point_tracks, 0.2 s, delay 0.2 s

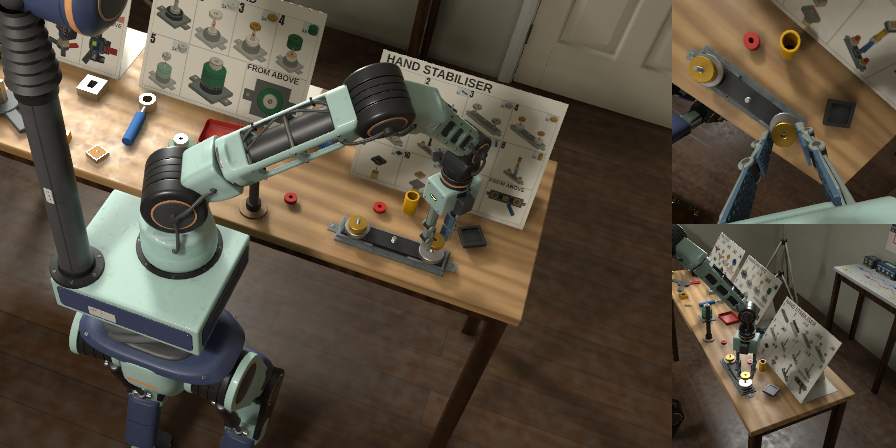R 213 25 1738, -11 62 77, 83 -38 42, 41. Base. Camera 1425, 11 -62 -77
0: (447.9, 198.1, 1.645)
1: (424.5, 240.4, 1.725)
2: (446.9, 229.4, 1.751)
base: (0.000, 0.000, 0.000)

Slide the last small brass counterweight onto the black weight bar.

0: (447.1, 200.3, 1.650)
1: (425.6, 241.5, 1.733)
2: (444.5, 232.3, 1.754)
